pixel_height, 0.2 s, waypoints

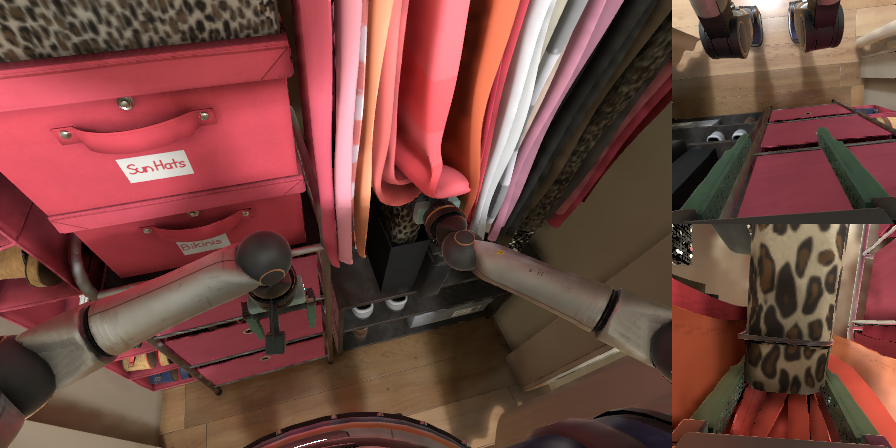R 156 486 521, -23 14 96, -97 0 -23, 70. L -88 576 219, 0 100 0, -97 0 -24, 80. Camera 867, 0 79 62, 100 0 0

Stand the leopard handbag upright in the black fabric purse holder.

R403183337494500499490 L285326291
